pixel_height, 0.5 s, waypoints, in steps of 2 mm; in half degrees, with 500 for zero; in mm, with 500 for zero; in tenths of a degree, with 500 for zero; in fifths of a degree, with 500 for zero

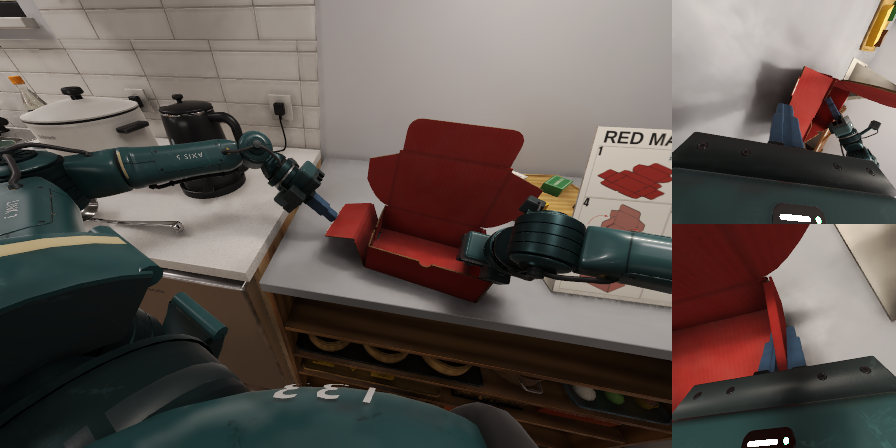R 290 357 304, 20 81 55, 93 2 -38, 9. L -11 317 410, 72 68 -11, 67 -73 -12, 0. Base. Head 32 40. Camera 1262, 0 64 77, 100 0 0

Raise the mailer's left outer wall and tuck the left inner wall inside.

R473262449501499497496 L365203497510524536542 B500500500
